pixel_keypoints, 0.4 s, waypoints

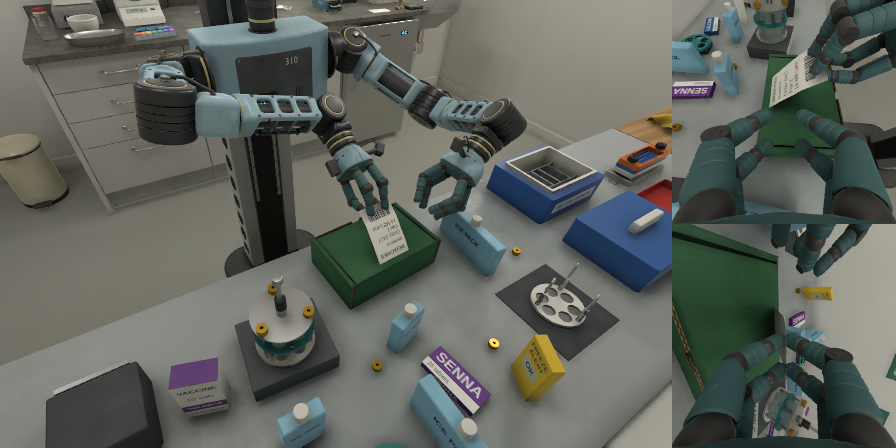R 78 -32 714, 45 89 -11, 34 -29 -90, 0, tips 19 -5 131, 19 8 131, -19 8 130, -19 -4 130. L 194 -39 734, -64 76 10, -58 -57 59, 24, tips 18 20 131, 19 -20 131, -19 -20 131, -19 20 131. Base. Camera 1430, 3 -73 -68

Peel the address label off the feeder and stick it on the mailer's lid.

R505413550526489560531486562t500503499i500492496m500492496r500505498 L617415481571476478584490485t500496500i500506499m500505500r500496500 B500500500
